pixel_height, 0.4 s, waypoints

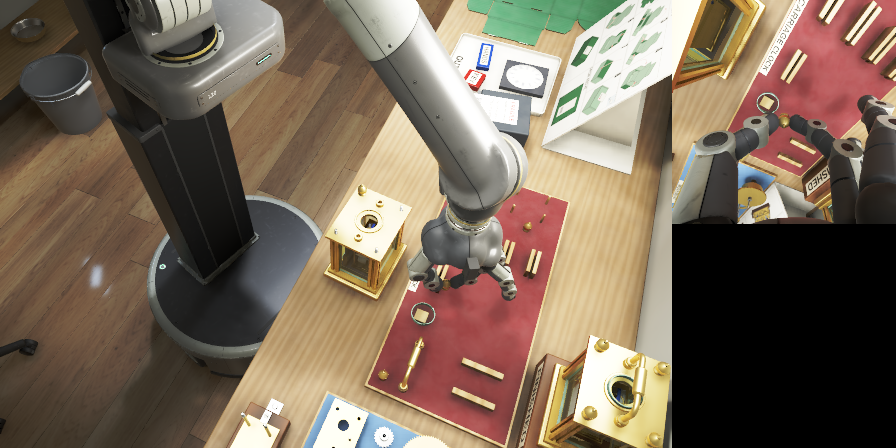R 175 765 405, 1 100 -1, 100 -1 9, 11, tips 0 -18 176, 30 95 176, 0 16 178, -30 95 176. Base. Camera 885, -1 83 56, 100 1 0

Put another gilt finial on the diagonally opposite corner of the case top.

R403247178500458501489t500508497i500500500m500490495r500500500 B500500500
